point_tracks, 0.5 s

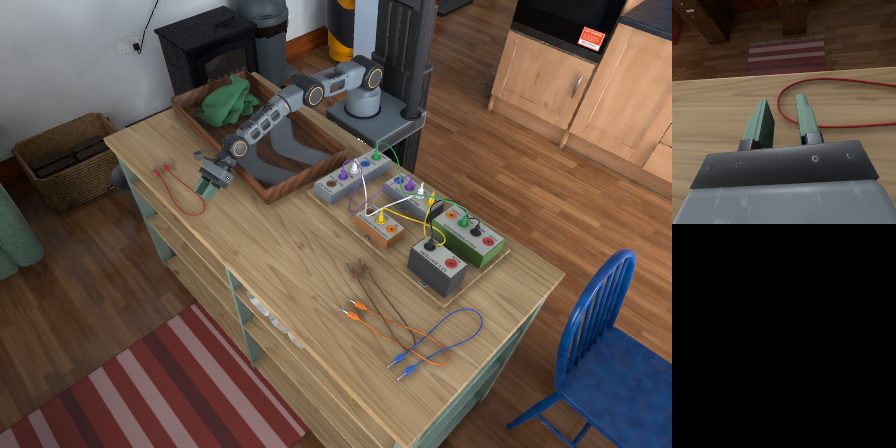R -442 -104 1581, -55 83 -5, -77 -48 42, 30. Base. Camera 1171, 1 -67 -74
0: (222.6, 162.2, 1.587)
1: (207.3, 195.4, 1.571)
2: (197.5, 188.5, 1.591)
base: (0.000, 0.000, 0.000)

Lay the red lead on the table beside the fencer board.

0: (222.8, 170.6, 1.606)
1: (207.6, 203.5, 1.590)
2: (197.9, 196.6, 1.611)
